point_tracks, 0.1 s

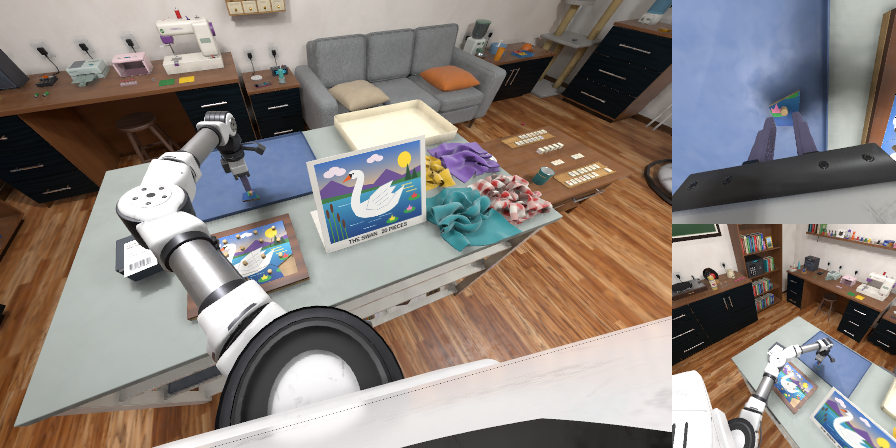R -317 -139 796, 0 60 80, 43 72 -54, 24. Base. Camera 613, 0 -60 -80
0: (233.6, 155.3, 0.700)
1: (244.6, 180.0, 0.808)
2: (247.2, 187.8, 0.784)
base: (0.000, 0.000, 0.000)

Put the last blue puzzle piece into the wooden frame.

0: (234.0, 156.2, 0.702)
1: (244.8, 180.6, 0.810)
2: (247.5, 188.4, 0.786)
